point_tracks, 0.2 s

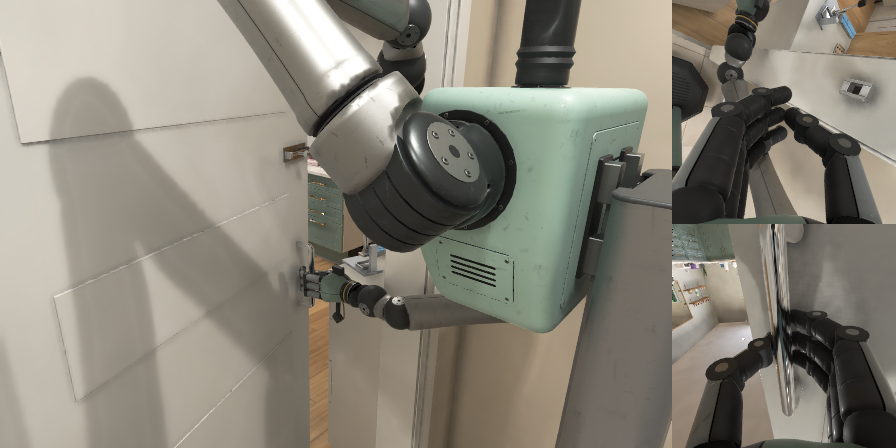R -74 143 1207, -71 -18 69, -71 22 -67, 4, tips 0 -10 145, 23 11 146, 0 12 146, -23 12 146. L 121 -105 861, 9 60 79, 33 -77 55, 0, tips 0 9 145, 23 -2 146, 0 -6 147, -23 -2 146. Camera 1528, 1 -95 -32
0: (339.0, 287.0, 1.125)
1: (311.3, 273.6, 1.215)
2: (304.7, 276.3, 1.199)
3: (0.000, -0.010, 0.145)
4: (0.023, 0.011, 0.146)
5: (0.000, 0.012, 0.146)
6: (-0.023, 0.012, 0.146)
10: (398.1, 121.8, 0.765)
11: (397.7, 166.1, 0.866)
12: (395.2, 173.3, 0.855)
13: (0.000, 0.009, 0.145)
14: (0.023, -0.002, 0.146)
15: (0.000, -0.006, 0.147)
16: (-0.023, -0.002, 0.146)

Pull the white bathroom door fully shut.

0: (339.0, 287.0, 1.125)
1: (310.8, 273.8, 1.214)
2: (305.3, 276.0, 1.200)
3: (0.000, -0.005, 0.145)
4: (0.023, 0.007, 0.146)
5: (0.000, 0.008, 0.146)
6: (-0.023, 0.008, 0.146)
13: (0.000, 0.006, 0.144)
15: (0.000, -0.002, 0.146)
